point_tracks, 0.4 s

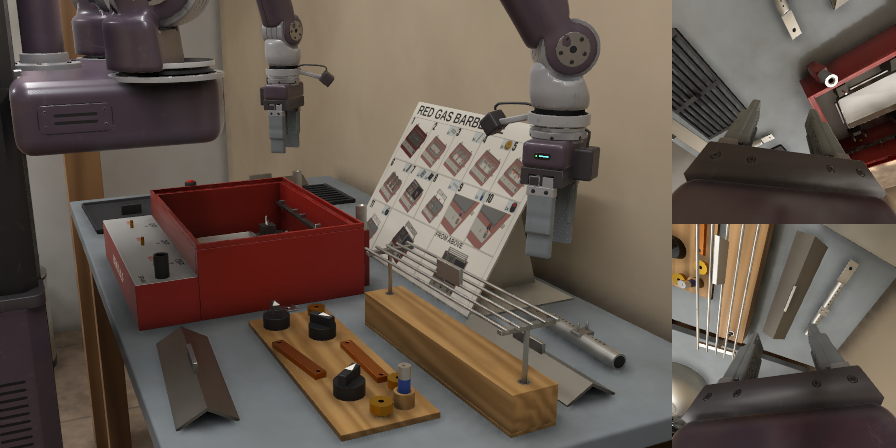R 255 18 922, 0 97 26, 56 -22 80, 64. L -102 -162 1563, 1 96 26, -33 25 -91, 64. Base. Camera 439, -2 -96 -27
0: (556.3, 138.5, 0.891)
1: (536.4, 246.7, 0.889)
2: (560.0, 230.4, 0.956)
10: (282.9, 83.1, 1.532)
11: (276.3, 146.4, 1.525)
12: (292.3, 139.9, 1.602)
base: (0.000, 0.000, 0.000)

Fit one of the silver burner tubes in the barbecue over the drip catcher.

0: (581.0, 166.6, 0.970)
1: (548.1, 261.9, 0.986)
2: (599.2, 253.0, 1.019)
10: (282.8, 83.1, 1.532)
11: (276.2, 146.4, 1.525)
12: (292.2, 139.9, 1.602)
